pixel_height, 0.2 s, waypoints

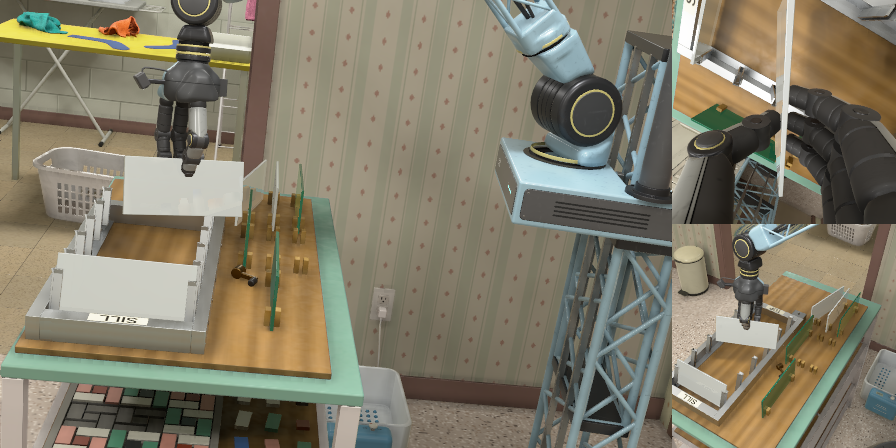R -209 443 1560, 3 98 -17, -46 17 87, 0, tips 0 -13 175, 30 9 178, 0 9 177, -30 10 178. Camera 679, 4 32 95, 99 -13 0

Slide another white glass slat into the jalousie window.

R168165235496519497501t500523488i500487494m500488495r500488494
